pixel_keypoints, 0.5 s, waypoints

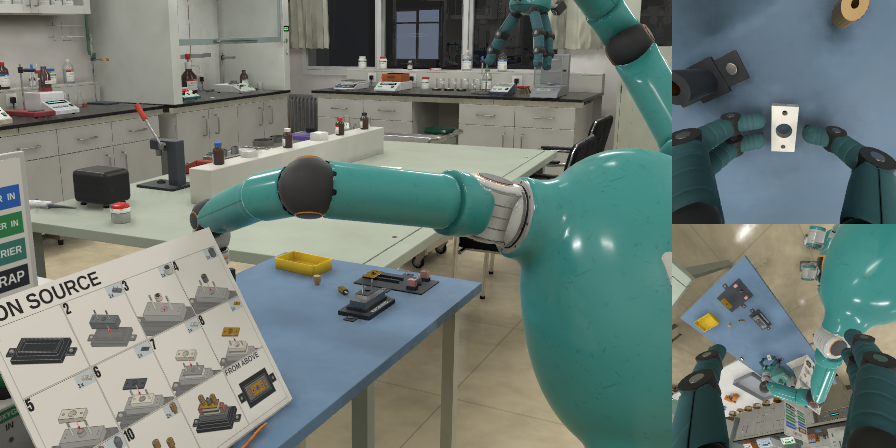R 343 -314 1484, -22 97 12, 48 22 -85, 126, tips 0 -75 146, 12 74 147, -12 74 147. L -224 217 1461, 1 97 24, -56 -19 81, 36, tips 0 27 130, 12 -26 131, -12 -26 131. Base. Camera 567, -1 -97 -24

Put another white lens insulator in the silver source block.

Rm500500500 L378580500376666496385676505t500494500i500511500m500509500 B500500500
